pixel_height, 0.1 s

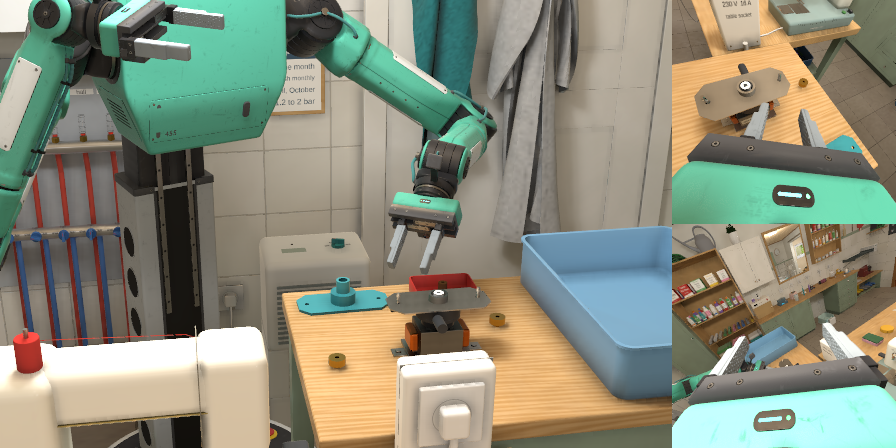R -186 229 1274, 96 7 -26, -27 17 -95, 110. L 118 614 1382, -33 57 -75, -91 0 40, 45. Base. Camera 733, 0 37 93, 100 0 0

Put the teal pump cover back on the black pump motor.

R198035504500500500500 L386258109499492501500 B500500500
